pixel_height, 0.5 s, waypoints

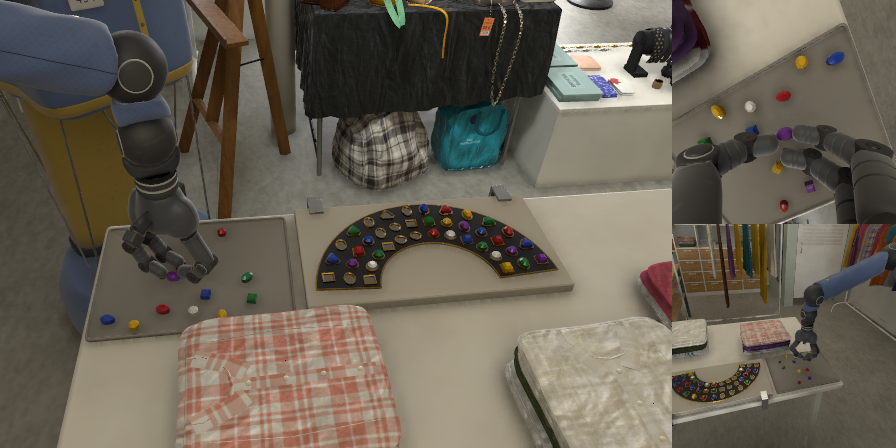R -240 700 661, 0 100 1, -92 0 40, 8, tips 0 -18 159, 15 19 161, -15 7 159. Base. Camera 725, 2 66 75, 100 -3 0

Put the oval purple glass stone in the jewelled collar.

R273239051500557501492t500504498i500495498m500500500 B500500500
